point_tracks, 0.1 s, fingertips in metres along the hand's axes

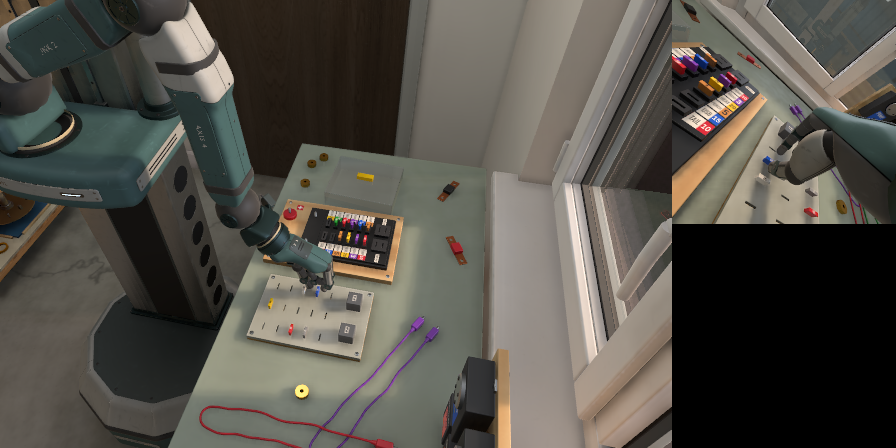R -38 121 963, 9 70 71, 95 15 -26, 5, tips 15 32 124, 15 61 126, 7 44 74. Base. Camera 1533, -1 -68 -73
0: (308.1, 243.6, 0.878)
1: (309.7, 282.8, 0.967)
2: (321.8, 285.1, 0.960)
3 thumb: (0.015, 0.032, 0.124)
4 index: (0.015, 0.061, 0.126)
5 middle: (0.007, 0.044, 0.074)
base: (0.000, 0.000, 0.000)

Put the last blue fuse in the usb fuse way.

0: (308.7, 247.8, 0.887)
1: (310.1, 286.3, 0.976)
2: (322.4, 288.6, 0.969)
4 index: (0.015, 0.061, 0.125)
5 middle: (0.006, 0.044, 0.073)
